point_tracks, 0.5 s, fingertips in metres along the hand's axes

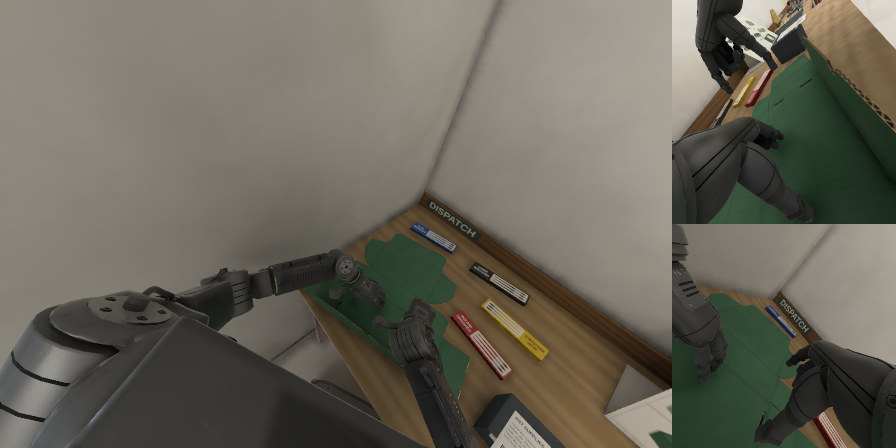R 212 259 636, 9 54 83, 57 -71 40, 56, tips 12 -7 103, 13 87 104, 5 36 62, -8 34 56, -18 33 50. L 100 260 738, 0 68 74, -95 -23 21, 81, tips 11 8 104, 18 -89 104, 2 -84 107, -11 -90 102, -24 -88 86. Base. Head 24 49. Camera 757, 0 -65 -76
0: (419.2, 304.1, 0.536)
1: (403.8, 326.3, 0.620)
2: (415.5, 302.9, 0.651)
3 thumb: (0.012, -0.007, 0.103)
4 index: (0.013, 0.087, 0.104)
5 middle: (0.005, 0.036, 0.062)
6 ring: (-0.008, 0.034, 0.056)
7 little: (-0.018, 0.033, 0.050)
10: (369.5, 284.6, 0.650)
11: (350.7, 297.3, 0.749)
12: (380.6, 306.5, 0.727)
13 thumb: (0.011, 0.008, 0.104)
14 index: (0.018, -0.089, 0.104)
15 middle: (0.002, -0.084, 0.107)
16 ring: (-0.011, -0.090, 0.102)
17 little: (-0.024, -0.088, 0.086)
base: (0.000, 0.000, 0.000)
head: (0.411, 0.864)

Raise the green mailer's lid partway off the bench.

0: (455.6, 268.7, 0.611)
1: (434.5, 299.1, 0.675)
2: (443.1, 280.3, 0.721)
3 thumb: (0.012, -0.010, 0.103)
4 index: (0.013, 0.088, 0.103)
7 little: (-0.018, 0.033, 0.051)
10: (366.7, 295.1, 0.638)
11: (348.2, 312.0, 0.726)
12: (379.1, 310.5, 0.727)
13 thumb: (0.012, 0.011, 0.104)
15 middle: (0.003, -0.090, 0.106)
